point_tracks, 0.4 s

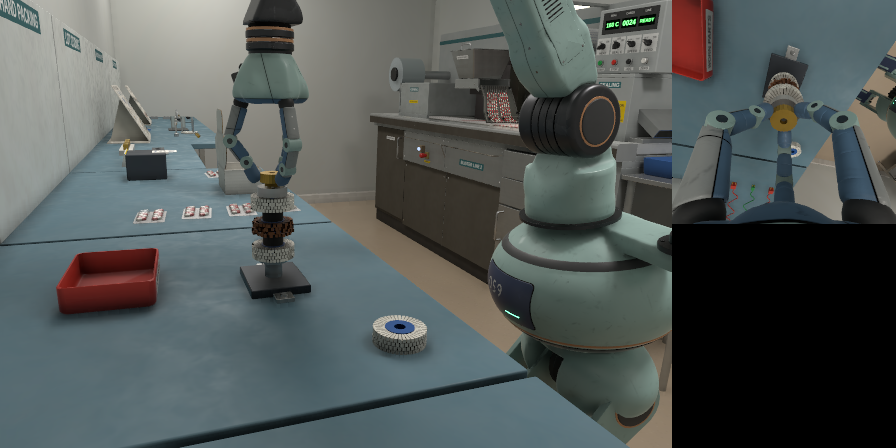R -84 -69 677, -1 97 26, 99 -1 10, 29, tips 0 -23 147, 19 11 147, -19 12 147. Base. Camera 264, 2 -97 -26
0: (269.7, 76.8, 0.646)
1: (252.7, 171.1, 0.674)
2: (290.0, 171.0, 0.679)
3: (0.000, -0.023, 0.147)
4: (0.019, 0.011, 0.147)
5: (-0.019, 0.012, 0.147)
base: (0.000, 0.000, 0.000)

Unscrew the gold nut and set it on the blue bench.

0: (269.0, 76.5, 0.646)
1: (255.8, 168.4, 0.695)
2: (286.8, 173.5, 0.658)
3: (0.000, -0.028, 0.147)
4: (0.024, 0.013, 0.147)
5: (-0.024, 0.014, 0.147)
